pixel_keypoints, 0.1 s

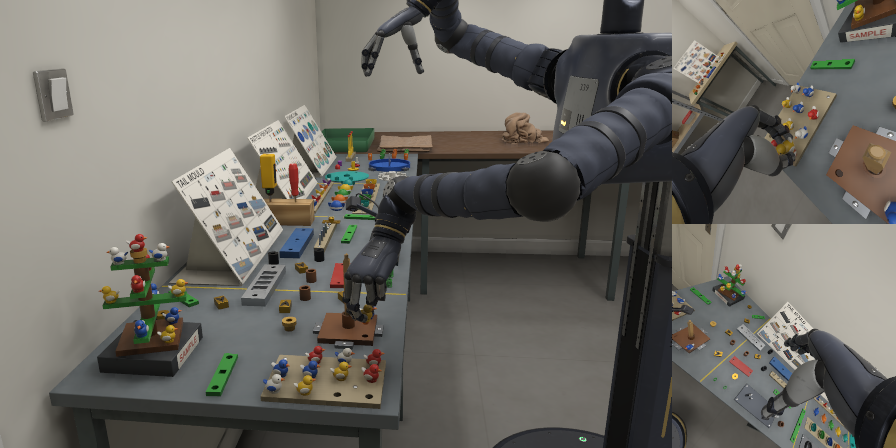R 131 -348 1287, 3 95 31, -100 5 -4, 96, tips 15 -12 123, 21 106 124, 4 106 125, -13 107 122, -28 104 102. L 52 158 1036, 3 95 31, 63 -26 74, 15, tips 15 -31 124, 24 -62 126, 6 -62 125, -10 -43 56, -22 -42 51. Base. Camera 1374, -3 -95 -31

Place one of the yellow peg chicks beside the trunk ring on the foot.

R556185500582267500531270500 L526534549530619541523624553t501488497i499506498m500504499r500500500l500500500 B500500500
